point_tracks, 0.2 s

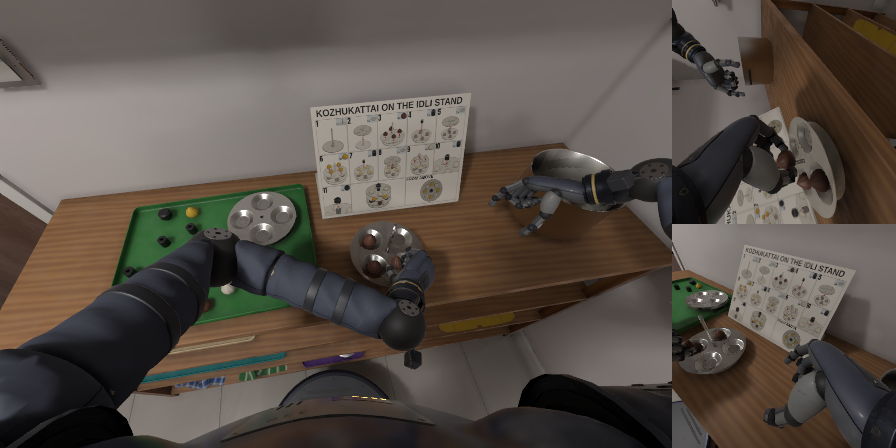R 393 -19 610, -45 67 59, -44 -74 51, 52, tips 15 1 124, 15 92 125, 6 44 74, -10 40 66, -22 39 60. L 143 92 613, -29 -21 94, -93 30 -21, 13, tips 15 -26 124, 15 -66 125, 6 -44 65, -10 -41 58, -22 -41 52. Base. Head -3 55. Camera 641, 0 -57 -82
0: (557.1, 173.4, 0.540)
1: (520.2, 226.4, 0.592)
2: (496.1, 203.7, 0.628)
3: (0.015, 0.001, 0.124)
4: (0.015, 0.092, 0.125)
5: (0.006, 0.044, 0.074)
6: (-0.010, 0.040, 0.066)
7: (-0.022, 0.039, 0.060)
10: (430.0, 285.9, 0.501)
11: (391.1, 265.9, 0.609)
12: (404.0, 261.0, 0.617)
13: (0.015, -0.026, 0.124)
14: (0.015, -0.066, 0.125)
15: (0.006, -0.044, 0.065)
16: (-0.010, -0.041, 0.058)
17: (-0.022, -0.041, 0.052)
base: (0.000, 0.000, 0.000)
head: (-0.060, 0.960)

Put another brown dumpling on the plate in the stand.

0: (557.1, 173.2, 0.539)
1: (520.2, 226.3, 0.591)
2: (495.9, 203.4, 0.628)
6: (-0.010, 0.040, 0.065)
7: (-0.021, 0.039, 0.060)
10: (436.7, 288.6, 0.532)
11: (401.2, 262.9, 0.639)
12: (408.8, 260.2, 0.643)
13: (0.016, -0.034, 0.123)
14: (0.016, -0.059, 0.124)
16: (-0.011, -0.042, 0.057)
17: (-0.021, -0.040, 0.053)
base: (0.000, 0.000, 0.001)
